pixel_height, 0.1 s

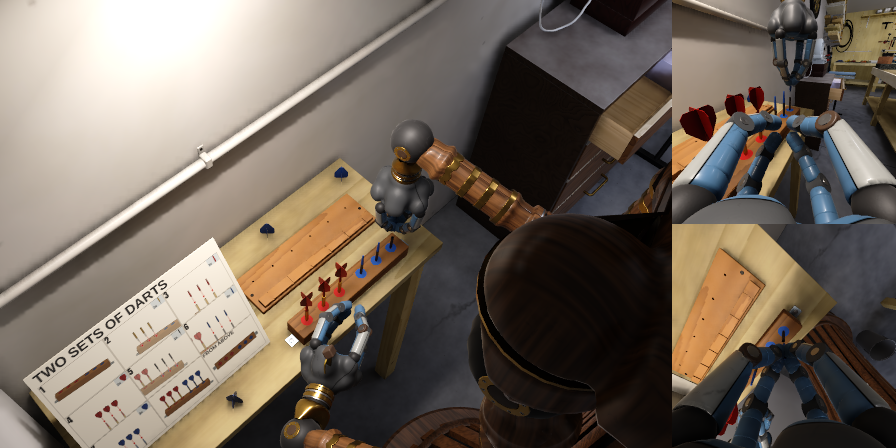R 176 1287 838, 0 100 0, 62 0 -79, 0, tips 0 -8 178, 10 0 179, 0 10 178, -9 0 179. L 77 1322 630, 35 2 94, 67 -71 -23, 18, tips 0 19 179, 18 0 178, 0 -19 179, -19 0 179. Base. Camera 1431, 3 84 54, 100 -3 0

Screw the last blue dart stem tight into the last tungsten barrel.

R395223137500498499501t500510494i484500491m500485491r516500490 L351312109500500500501i500499500m500500500r500500500 B500500500
